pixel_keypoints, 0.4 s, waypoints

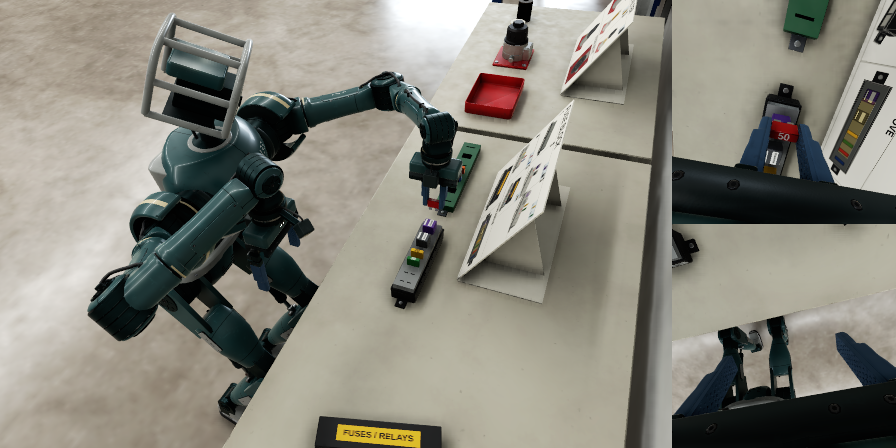R -107 71 1056, 8 72 69, -42 65 -63, 110. L 234 -54 1326, 8 72 69, 91 23 -35, 28. Base. Camera 1012, -8 -72 -69

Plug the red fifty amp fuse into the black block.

R432486500 L578466427581528435573524428 B500500500
